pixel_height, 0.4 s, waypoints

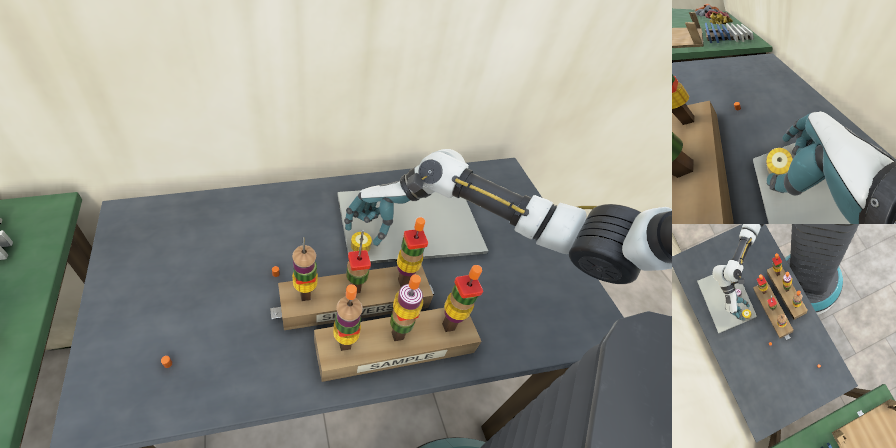R 85 733 602, -29 86 -43, -83 0 56, 37, tips 15 11 125, 15 82 125, 6 44 74, -10 40 67, -21 39 60. Base. Camera 791, 3 76 65, 100 -4 0

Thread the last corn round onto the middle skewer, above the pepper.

R362235044500500500500t500500500i500500500m500500499r500500500l501500499
